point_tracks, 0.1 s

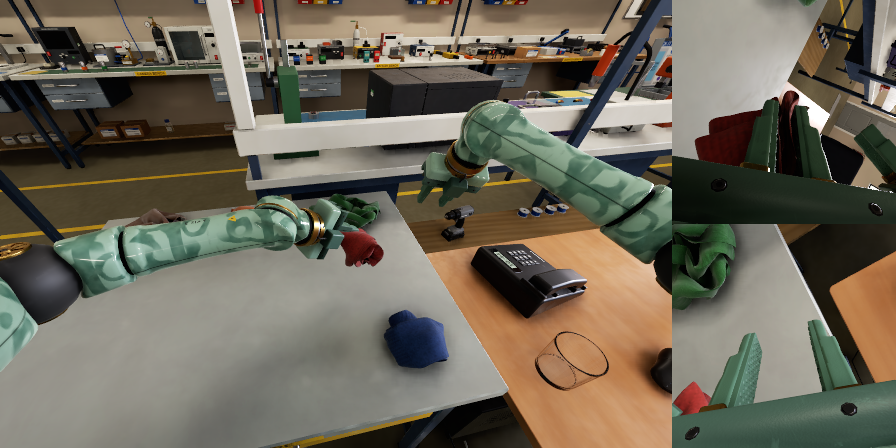R 220 -58 586, -10 44 89, 99 16 3, 40. L 33 21 578, 64 10 76, 45 -85 -27, 11. Base. Head -3 40. Camera 1316, 0 -76 -64
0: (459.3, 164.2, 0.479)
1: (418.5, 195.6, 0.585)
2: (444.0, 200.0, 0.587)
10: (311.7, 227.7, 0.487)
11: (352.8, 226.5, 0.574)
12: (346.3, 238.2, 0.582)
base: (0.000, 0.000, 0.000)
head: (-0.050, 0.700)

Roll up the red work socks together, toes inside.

0: (459.5, 164.3, 0.479)
1: (418.6, 195.7, 0.585)
2: (444.1, 200.0, 0.587)
10: (322.6, 225.2, 0.493)
11: (361.5, 225.2, 0.580)
12: (355.6, 235.5, 0.588)
